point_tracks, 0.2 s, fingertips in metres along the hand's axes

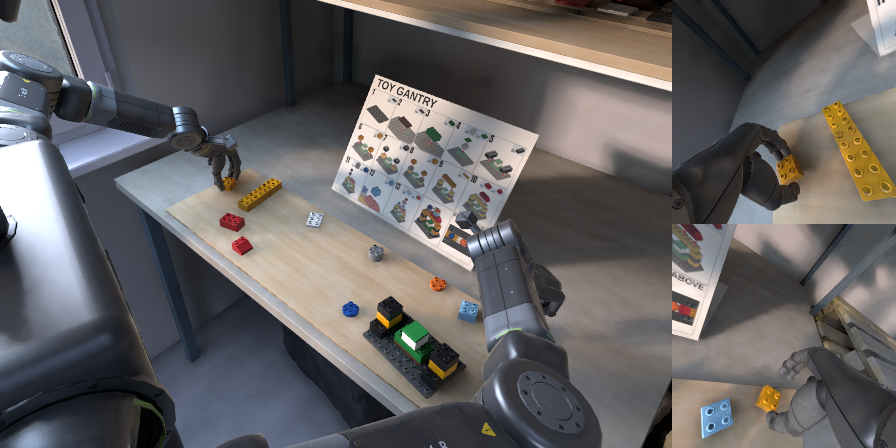R 322 153 834, 0 77 64, 93 -24 28, 53, tips 15 13 125, 24 81 125, 6 81 125, -9 40 65, -22 40 59. L -277 -112 1208, 0 78 63, -35 59 -73, 39, tips 15 -19 124, 23 -72 125, 6 -73 125, -10 -40 66, -22 -39 60. Base. Camera 705, 0 -78 -63
0: (535.9, 260.9, 0.757)
1: (500.5, 316.0, 0.824)
2: (534.6, 303.8, 0.844)
3 thumb: (0.015, 0.013, 0.125)
4 index: (0.024, 0.081, 0.125)
5 middle: (0.006, 0.081, 0.125)
6 ring: (-0.009, 0.040, 0.065)
7 little: (-0.022, 0.040, 0.059)
10: (219.3, 137.2, 1.132)
11: (220.4, 185.3, 1.186)
12: (232.3, 173.3, 1.229)
13 thumb: (0.015, -0.019, 0.124)
14 index: (0.023, -0.072, 0.125)
15 middle: (0.006, -0.073, 0.125)
16 ring: (-0.010, -0.040, 0.066)
17 little: (-0.022, -0.039, 0.060)
base: (0.000, 0.000, 0.000)

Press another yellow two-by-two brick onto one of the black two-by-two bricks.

0: (536.0, 260.9, 0.757)
1: (500.4, 316.1, 0.823)
2: (534.8, 303.8, 0.844)
4 index: (0.024, 0.082, 0.125)
6 ring: (-0.009, 0.040, 0.066)
7 little: (-0.021, 0.040, 0.058)
10: (219.2, 137.3, 1.132)
11: (221.1, 184.6, 1.189)
12: (231.5, 174.1, 1.226)
13 thumb: (0.015, -0.023, 0.124)
14 index: (0.023, -0.067, 0.125)
15 middle: (0.006, -0.068, 0.125)
17 little: (-0.021, -0.039, 0.060)
